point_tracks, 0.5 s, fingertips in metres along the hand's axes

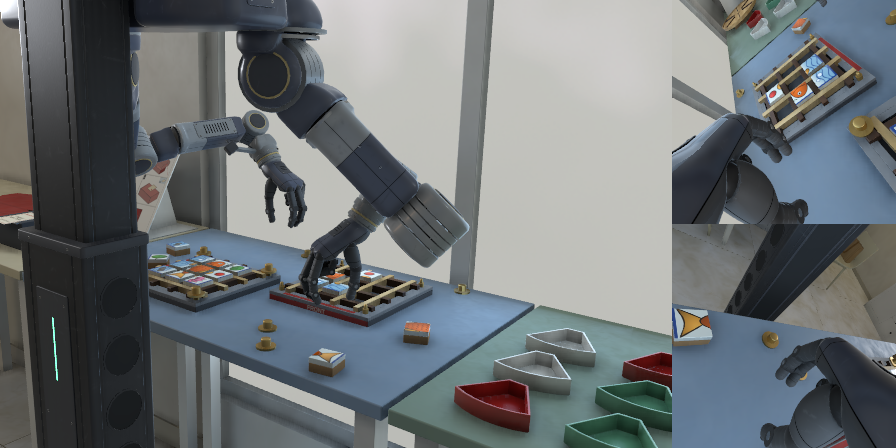R -5 128 1255, -2 97 24, -96 5 -29, 49, tips 15 15 125, 24 78 126, 7 79 126, -10 40 66, -22 39 59. L -126 -11 1643, -3 97 23, -80 -16 58, 49, tips 16 -14 124, 24 -79 125, 7 -79 126, -10 -40 66, -22 -39 60. Base. Camera 491, 2 -97 -23
0: (333.6, 229.4, 1.226)
1: (350.2, 291.9, 1.265)
2: (314.0, 294.9, 1.245)
3 thumb: (0.015, 0.015, 0.125)
4 index: (0.024, 0.078, 0.126)
5 middle: (0.007, 0.079, 0.126)
6 ring: (-0.010, 0.040, 0.066)
7 little: (-0.022, 0.039, 0.059)
10: (282.3, 168.3, 1.616)
11: (270.9, 216.1, 1.663)
12: (293.0, 220.6, 1.623)
13 thumb: (0.016, -0.014, 0.124)
14 index: (0.024, -0.079, 0.125)
15 middle: (0.007, -0.079, 0.126)
16 ring: (-0.010, -0.040, 0.066)
17 little: (-0.022, -0.039, 0.060)
base: (0.000, 0.000, 0.000)

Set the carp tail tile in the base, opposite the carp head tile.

0: (330.6, 246.8, 1.121)
1: (341.9, 311.2, 1.174)
2: (315.4, 322.1, 1.122)
5 middle: (0.007, 0.078, 0.126)
6 ring: (-0.010, 0.039, 0.066)
7 little: (-0.022, 0.040, 0.059)
10: (282.4, 168.2, 1.615)
11: (271.0, 216.0, 1.662)
12: (293.1, 220.5, 1.623)
13 thumb: (0.015, -0.014, 0.124)
14 index: (0.024, -0.078, 0.125)
16 ring: (-0.010, -0.040, 0.065)
17 little: (-0.022, -0.040, 0.060)
